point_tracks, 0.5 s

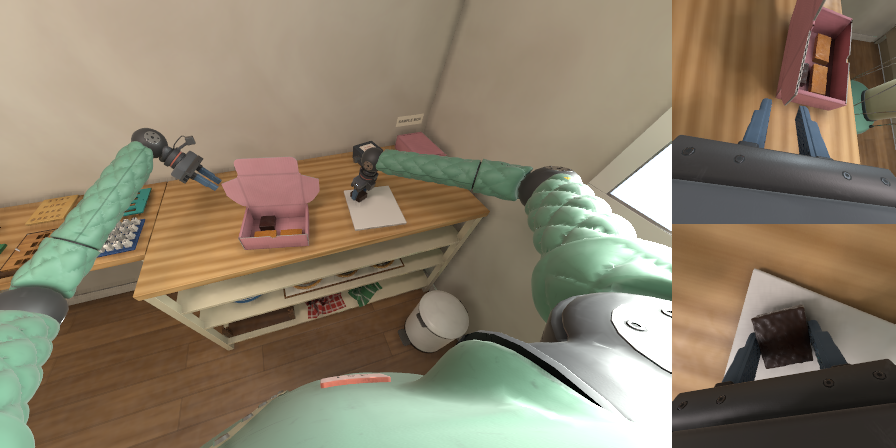R 104 -135 1008, -17 50 85, 73 -52 45, 56. L -434 -146 807, 67 50 56, 8 70 -71, 30. Base. Head -15 49. Camera 712, 0 -65 -76
0: (365.5, 174.9, 0.906)
1: (352.2, 197.0, 0.991)
2: (363.6, 189.2, 1.025)
10: (179.4, 161.0, 0.740)
11: (212.3, 186.6, 0.789)
12: (216.6, 178.7, 0.825)
base: (0.000, 0.000, 0.000)
head: (-0.260, 0.855)

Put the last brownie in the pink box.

0: (367.6, 165.7, 0.812)
1: (352.5, 189.3, 0.903)
2: (367.4, 183.0, 0.929)
10: (179.3, 161.0, 0.740)
11: (212.3, 186.6, 0.789)
12: (216.6, 178.7, 0.824)
head: (-0.258, 0.855)
